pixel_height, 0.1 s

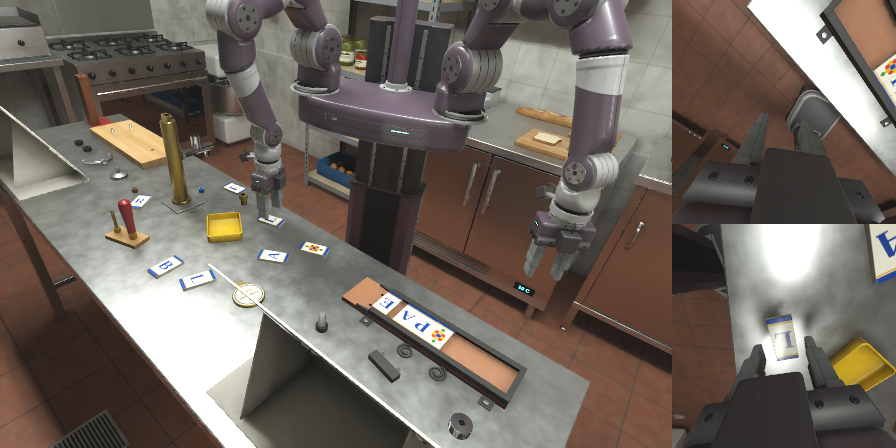R -148 593 949, 1 100 1, -43 1 -90, 54. L 450 496 614, 0 100 1, -99 0 12, 43. Base. Camera 639, 3 55 83, 100 -6 0

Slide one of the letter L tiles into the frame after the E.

R269214023500499501500 L542269143 B500500500
